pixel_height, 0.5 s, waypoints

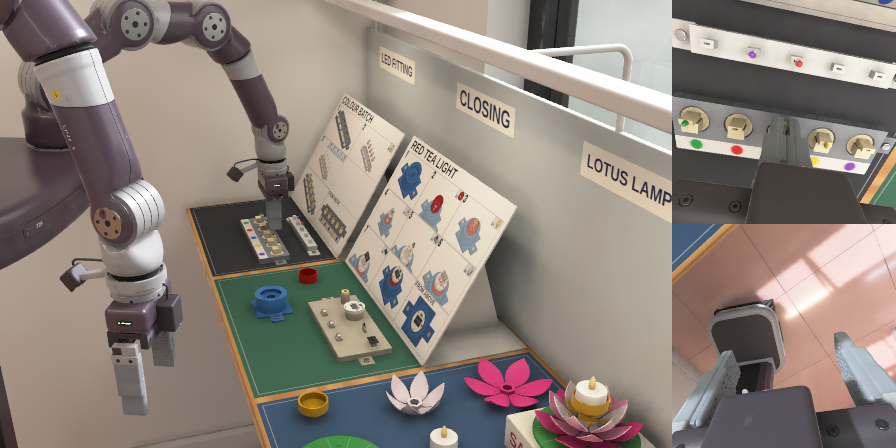R -239 540 799, 1 100 -1, -12 0 -99, 94. L -149 659 1586, -1 100 0, 29 0 -96, 4. Base. Camera 700, -1 39 92, 100 2 0

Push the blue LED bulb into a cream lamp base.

R150378160 L273221044500500500496 B500500500
